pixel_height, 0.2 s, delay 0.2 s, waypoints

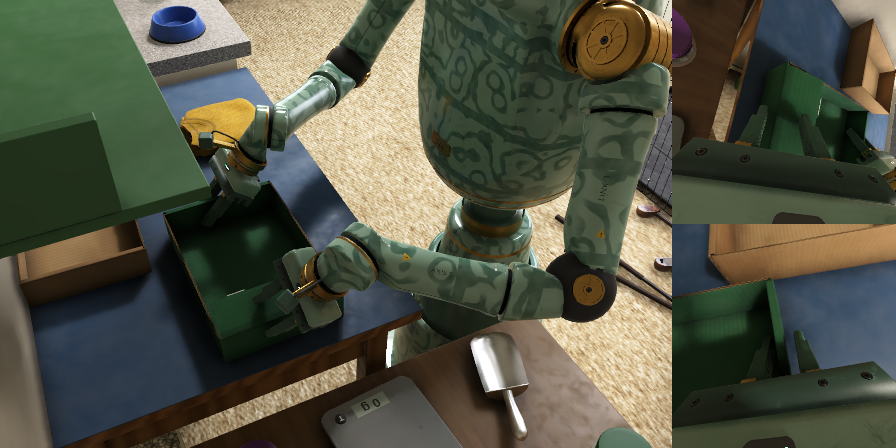R -250 849 948, -62 75 -23, -43 -8 90, 29. L -109 808 670, -65 75 15, -39 -49 78, 44. Base. Camera 879, -1 68 73, 100 1 0

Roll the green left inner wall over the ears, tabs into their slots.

R204215022499501504500 L265313062475501486499 B500500500
